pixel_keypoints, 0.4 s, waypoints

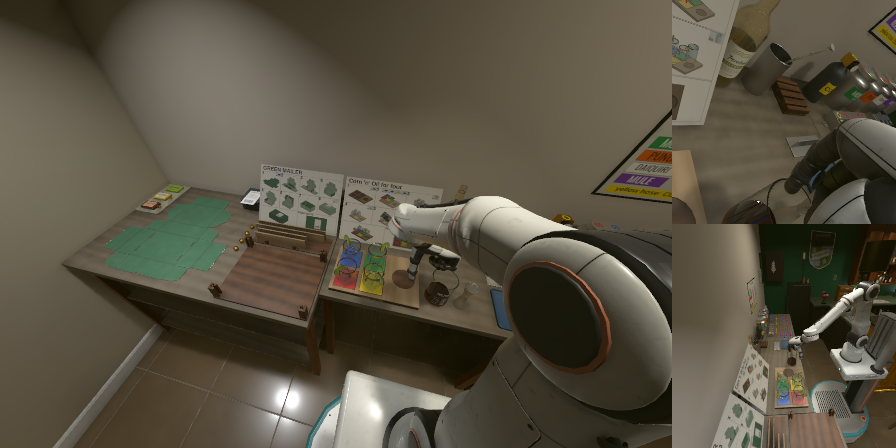R 309 151 757, 7 79 60, 91 -30 30, 69, tips 21 4 177, 21 128 178, 9 62 106, -14 57 94, -30 56 84. Base. Camera 817, 0 -72 -69

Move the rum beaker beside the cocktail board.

R623524491605572488623559486t500500500i500500500m500500499r500500500l500500500 B500500500
